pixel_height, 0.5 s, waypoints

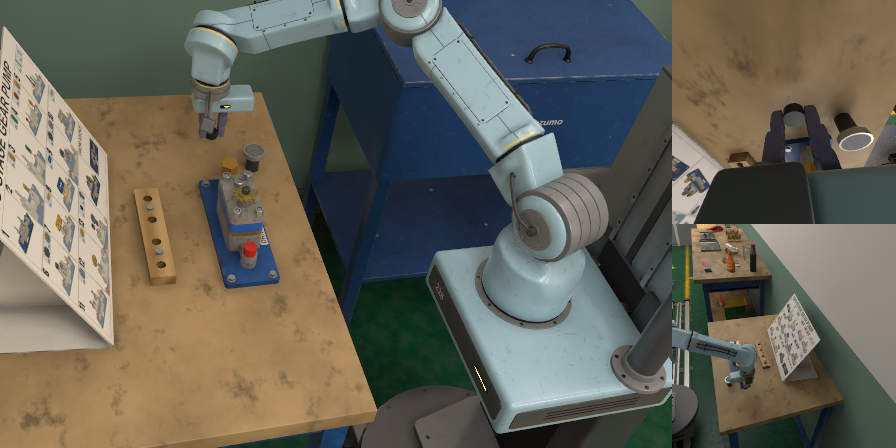R -57 1024 1247, 0 100 0, 96 0 28, 21. Camera 1071, 12 69 71, 98 -17 0

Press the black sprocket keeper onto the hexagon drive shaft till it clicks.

R223129141500499499479
